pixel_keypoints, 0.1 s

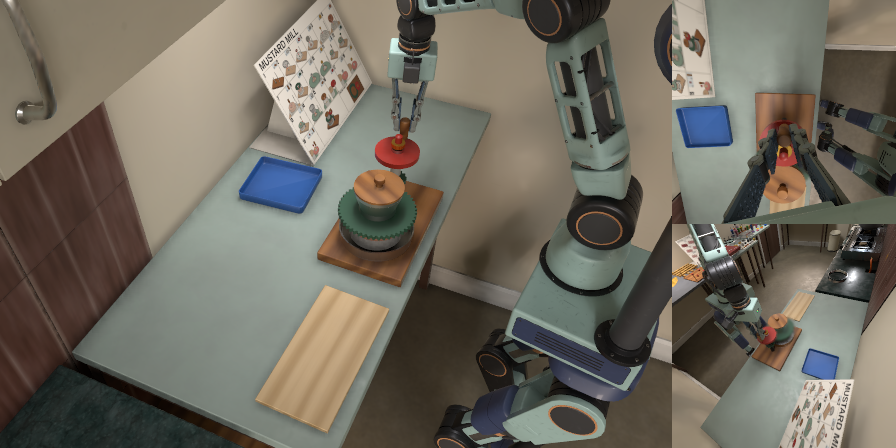R 152 -226 1378, -2 70 71, 99 10 -7, 21. Base. Camera 1070, 0 -70 -72

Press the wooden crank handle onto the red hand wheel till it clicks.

R573280504563350504572350505 B500500500
